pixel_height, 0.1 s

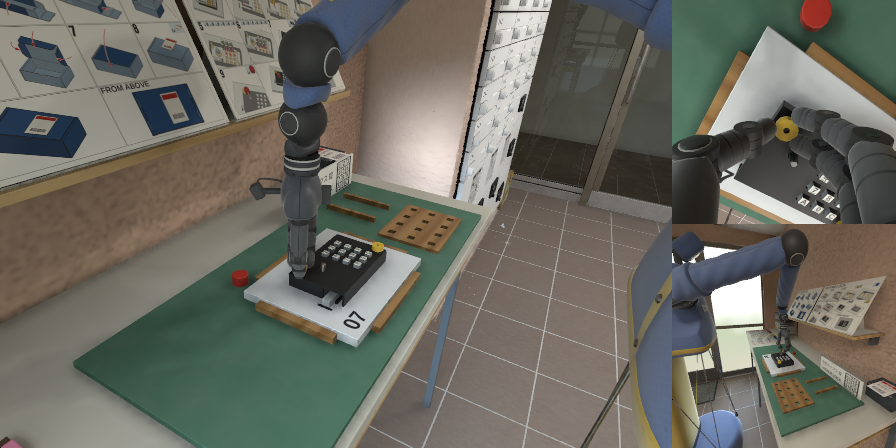R -40 440 685, 0 100 -1, -1 1 100, 13, tips 0 -19 176, 15 17 177, -15 17 178. Base. Camera 522, 3 46 89, 100 -6 0

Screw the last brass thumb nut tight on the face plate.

R299261082500549500487t500505498i500496499m500495498 B500500500
